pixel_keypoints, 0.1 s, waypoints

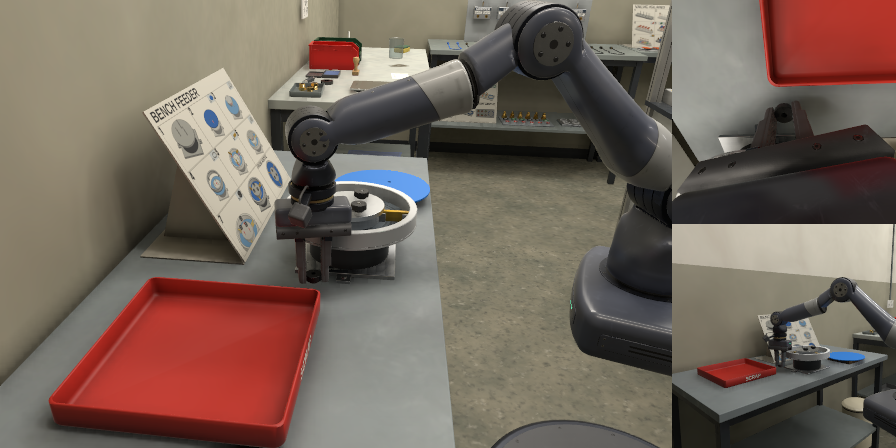R -35 77 868, 0 91 42, -99 5 -12, 24. Camera 479, 1 -91 -42

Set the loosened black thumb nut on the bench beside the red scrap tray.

R476492514483596506471592520
